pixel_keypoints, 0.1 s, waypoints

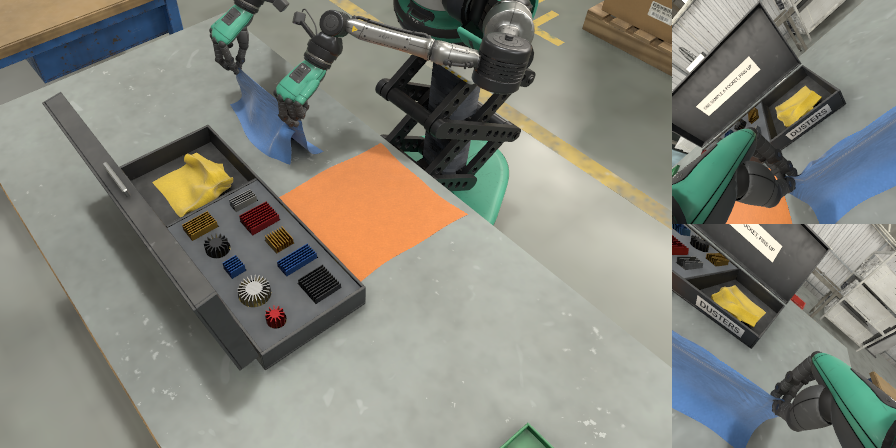R -237 -369 1491, 0 66 75, -79 45 -41, 0, tips 16 39 124, 25 50 126, 7 49 125, -10 43 56, -22 42 51. L -90 -225 1364, 1 67 74, 79 -46 41, 0, tips 15 -38 125, 24 -48 125, 6 -48 125, -10 -43 56, -22 -42 51. Base. Camera 1003, -2 -65 -76

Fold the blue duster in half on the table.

R376185474389253476382258476t503533483i493483492m498486491r499500500l500500500 L439263471449332474440337475t505465482i494517492m498515491r500500500l500500500 B501500500
